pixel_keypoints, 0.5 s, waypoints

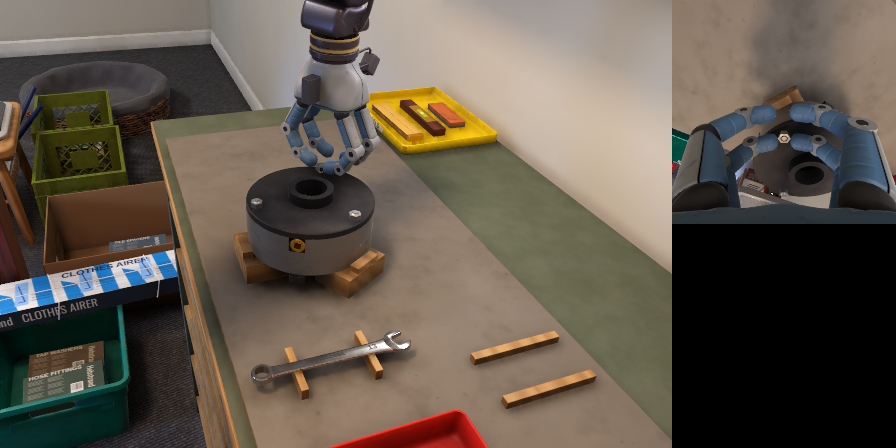R -10 -80 794, -5 83 56, 80 37 -48, 13, tips 18 -15 131, 18 14 131, -18 15 131, -18 -15 131. Base. Camera 483, 4 -83 -56

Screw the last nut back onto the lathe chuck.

R481282501468411484487405518t500502500i500499500m500499500r500501500 B500500500
